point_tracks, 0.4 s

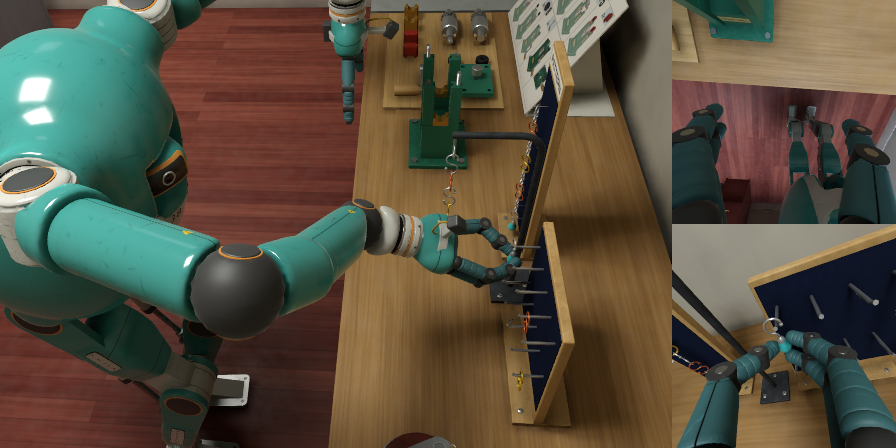R 253 50 968, 95 20 22, -9 89 -45, 5, tips 0 -13 145, 12 10 147, -12 8 146. L 27 -242 1172, 6 67 74, -7 75 -66, 126, tips 0 75 145, 12 -74 147, -12 -74 147. Base. Camera 940, -6 -67 -74
0: (431.2, 240.8, 0.942)
1: (505.6, 249.2, 0.974)
2: (506.2, 264.6, 0.963)
3: (0.000, -0.013, 0.145)
4: (0.012, 0.010, 0.147)
5: (-0.012, 0.008, 0.146)
10: (347.4, 28.3, 1.083)
11: (348.0, 113.7, 1.124)
12: (352.4, 64.0, 1.221)
13: (0.000, 0.075, 0.145)
14: (0.012, -0.074, 0.147)
15: (-0.012, -0.074, 0.147)
base: (0.000, 0.000, 0.000)

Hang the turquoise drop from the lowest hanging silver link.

0: (404.4, 249.1, 0.963)
1: (478.2, 258.9, 0.994)
2: (478.1, 271.1, 0.985)
3: (0.000, -0.010, 0.144)
4: (0.012, 0.007, 0.146)
5: (-0.012, 0.007, 0.145)
10: (347.3, 28.4, 1.083)
11: (348.0, 113.7, 1.124)
12: (352.3, 64.0, 1.221)
